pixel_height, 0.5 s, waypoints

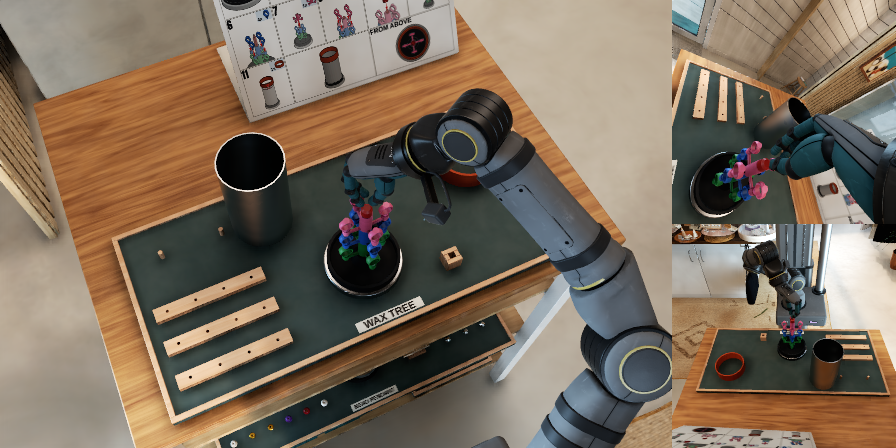R 37 754 444, 0 100 0, -93 0 36, 2, tips 13 32 105, 20 47 106, 5 46 105. Base. Camera 968, 0 88 47, 100 1 0

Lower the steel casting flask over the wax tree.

R370157306500500500501t500500500i500500500m500500500 B500500500
